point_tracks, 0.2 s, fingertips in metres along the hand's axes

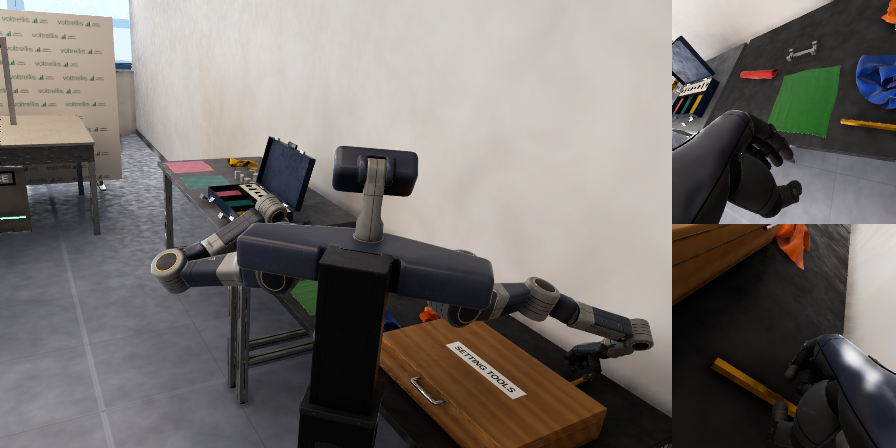R 721 452 1599, -8 93 35, -51 -34 79, 13, tips 17 27 106, 17 67 108, 6 43 74, -10 40 66, -21 39 60. L -140 122 1638, -8 93 35, -35 31 -89, 25, tips 15 -27 124, 21 -66 125, 4 -67 125, -13 -67 121, -28 -69 109. Base. Camera 1799, 8 -93 -35
0: (588.2, 340.7, 1.557)
1: (583.1, 378.6, 1.586)
2: (573.4, 372.3, 1.612)
3 thumb: (0.017, 0.027, 0.106)
4 index: (0.017, 0.067, 0.108)
5 middle: (0.006, 0.043, 0.074)
6 ring: (-0.010, 0.040, 0.066)
7 little: (-0.021, 0.039, 0.060)
10: (291.0, 226.6, 1.596)
11: (285.7, 266.1, 1.618)
12: (291.9, 260.6, 1.658)
13 thumb: (0.015, -0.027, 0.124)
14 index: (0.021, -0.066, 0.125)
15 middle: (0.004, -0.067, 0.125)
16 ring: (-0.013, -0.067, 0.121)
17 little: (-0.028, -0.069, 0.109)
base: (0.000, 0.000, 0.000)

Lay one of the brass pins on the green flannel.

0: (587.5, 344.3, 1.559)
1: (582.6, 382.0, 1.588)
2: (572.8, 375.6, 1.614)
5 middle: (0.006, 0.043, 0.075)
6 ring: (-0.010, 0.040, 0.065)
10: (291.0, 226.6, 1.595)
11: (285.7, 266.1, 1.618)
12: (292.0, 260.6, 1.658)
13 thumb: (0.014, -0.026, 0.124)
16 ring: (-0.012, -0.067, 0.121)
